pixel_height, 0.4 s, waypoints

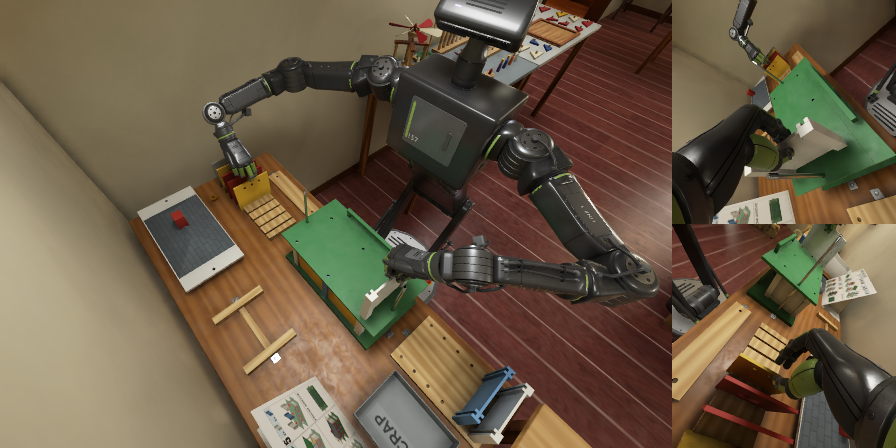R -282 788 760, 2 100 0, 64 -1 -76, 16, tips 15 31 125, 23 62 125, 6 63 125, -10 40 66, -21 39 60. L 172 668 318, -16 98 -8, 68 5 -73, 1, tips 16 -38 124, 24 -54 125, 6 -55 125, -10 -43 56, -22 -42 51. Base. Camera 939, 3 82 57, 100 -4 0

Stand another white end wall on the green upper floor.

R248173151500501500501t500500500i500500500m500500500r500500500l500500498 L395275265500500499499t502487495i498507497m499506497r500501500l501502501 B501500500
